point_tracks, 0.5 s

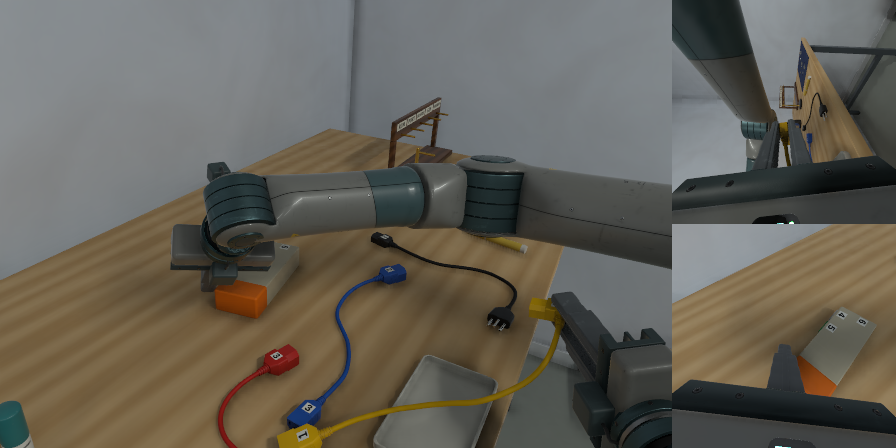R -197 90 799, -34 41 85, 93 5 36, 0. L 261 100 588, -2 -43 90, 14 89 43, 16. Camera 478, 4 -89 -45
0: (219.4, 253.5, 0.698)
1: (200.9, 281.3, 0.796)
2: (214.1, 281.4, 0.803)
10: (618.8, 386.7, 0.479)
11: (563.6, 323.8, 0.595)
12: (565.2, 297.9, 0.580)

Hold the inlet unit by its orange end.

0: (236.6, 247.0, 0.658)
1: (213.8, 271.5, 0.762)
2: (254.9, 271.8, 0.774)
10: (618.7, 386.5, 0.480)
11: (563.8, 318.2, 0.592)
12: (564.7, 303.6, 0.584)
